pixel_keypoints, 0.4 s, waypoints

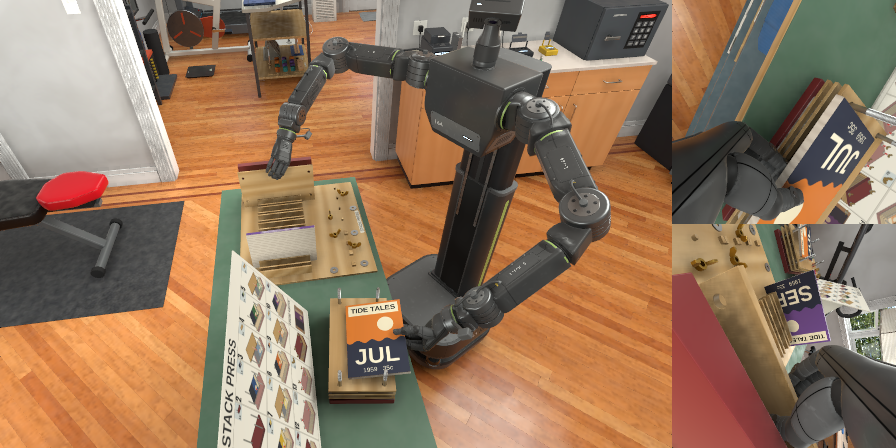R -197 -165 1354, -48 70 53, 15 67 -73, 13, tips 13 27 104, 18 52 105, 3 52 105, -11 52 102, -23 54 92. L 143 258 947, -99 -6 12, -1 -85 -53, 6, tips 13 -28 105, 16 -48 106, 4 -46 105, -10 -43 101, -23 -42 91. Base. Camera 922, -2 -74 -68

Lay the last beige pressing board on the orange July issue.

R455382501440422498440428504t500504500i500493500m500492500r500492500l500492500 L613673502561658500560676508t499508500i500490500m501491500r500489501l499487500 B500500500
